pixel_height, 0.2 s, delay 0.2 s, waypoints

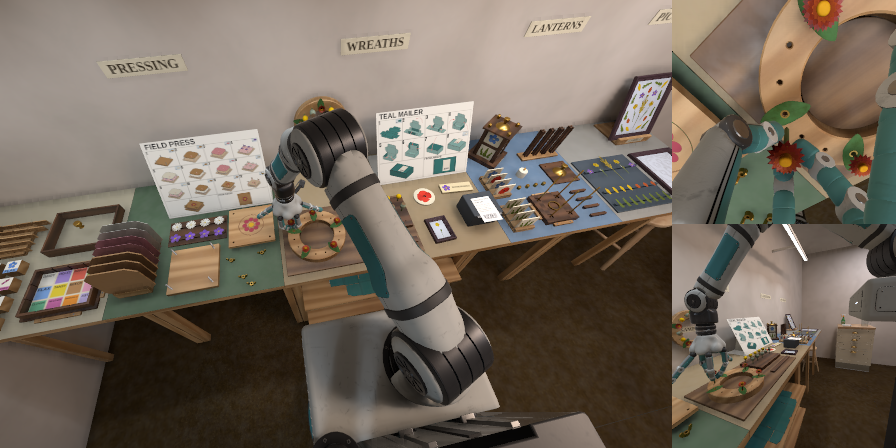R -161 848 573, 0 100 0, 15 0 -99, 13, tips 0 -14 147, 111 -36 131, 8 12 147, -9 12 146, -113 -37 129. Base. Camera 942, 0 83 56, 100 0 0

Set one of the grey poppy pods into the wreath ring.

R291224071500501500499t500500500i502499498m500501500r500500501l500500499 B500500500
